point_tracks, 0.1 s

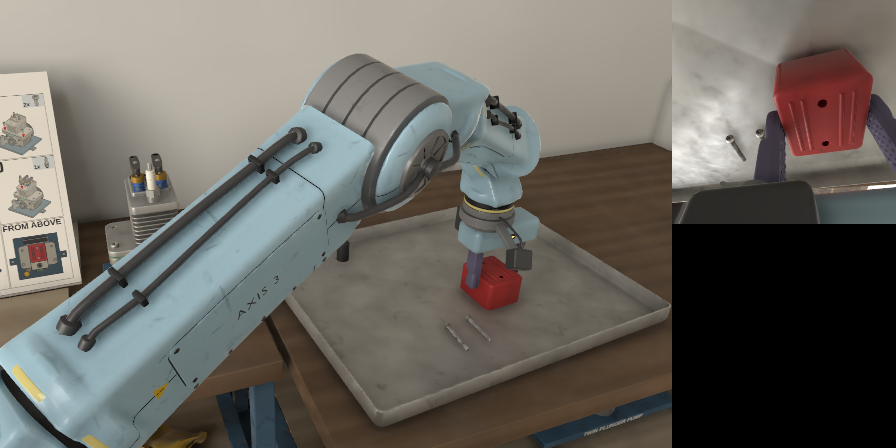R 192 75 849, -3 88 48, 90 -19 40, 56. Base. Camera 507, 3 -88 -48
0: (488.0, 199.1, 0.792)
1: (452.3, 283.9, 0.834)
2: (497.0, 271.7, 0.864)
base: (0.000, 0.000, 0.000)

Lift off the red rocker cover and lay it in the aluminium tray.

0: (487.9, 199.1, 0.792)
1: (449.2, 284.8, 0.832)
2: (499.9, 270.8, 0.866)
